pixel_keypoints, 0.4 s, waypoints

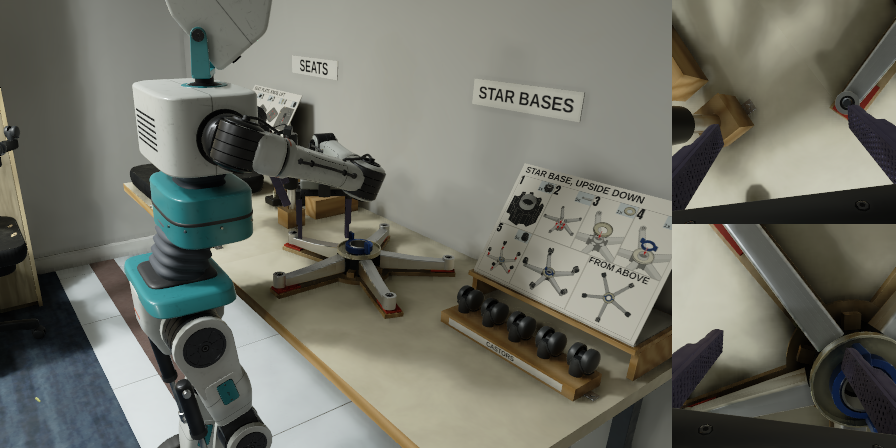R -36 27 1598, -1 94 34, 100 -1 7, 122. L -160 -105 1754, 31 78 55, 11 55 -83, 128. Base. Camera 692, 1 -94 -35

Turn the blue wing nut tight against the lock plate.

R516458484490518485540517485 L435401500449467500448432500 B500500500
